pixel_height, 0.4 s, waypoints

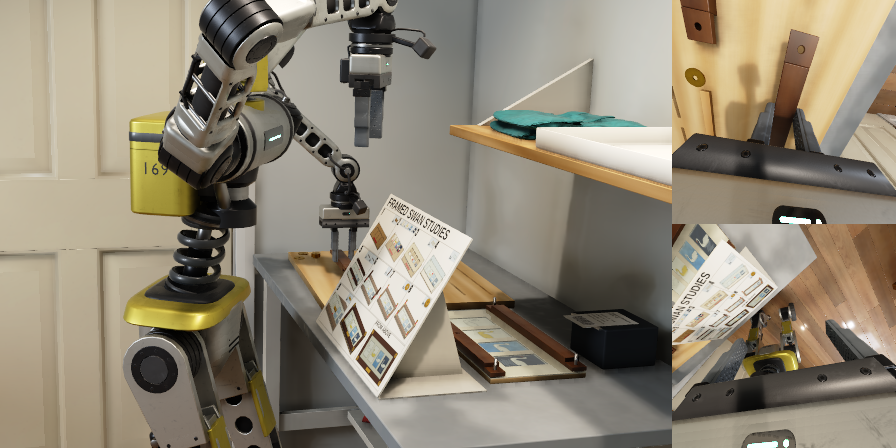R 54 166 1494, 0 100 0, -20 0 -98, 110. L 31 538 2251, 0 100 1, -98 1 -19, 27. Base. Camera 600, 1 20 98, 100 -3 0

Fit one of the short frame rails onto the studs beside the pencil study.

R368133435 L375256081500553500491 B500500500
